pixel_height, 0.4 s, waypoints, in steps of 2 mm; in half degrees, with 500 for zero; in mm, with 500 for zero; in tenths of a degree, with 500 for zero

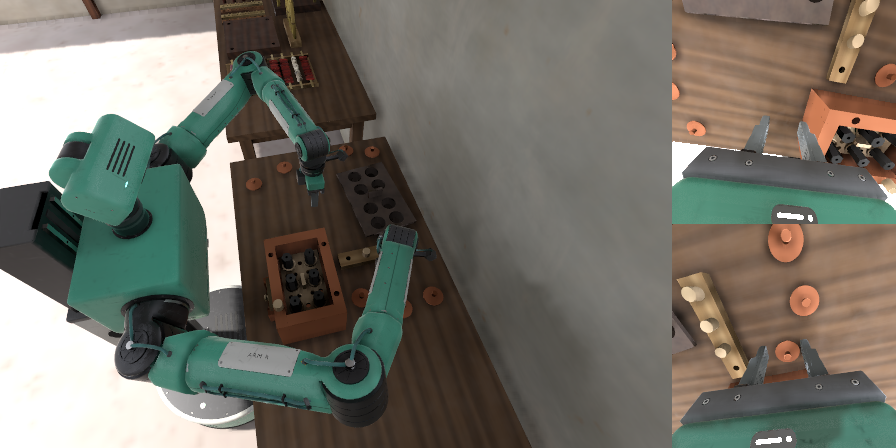R 152 921 436, 0 100 0, 18 0 -98, 48. L -71 840 675, -5 100 -2, 23 -1 -97, 42. Base. Camera 1788, 0 83 56, 100 0 0

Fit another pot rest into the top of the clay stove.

R386242422501495500500 L319174475502500495500 B500500500
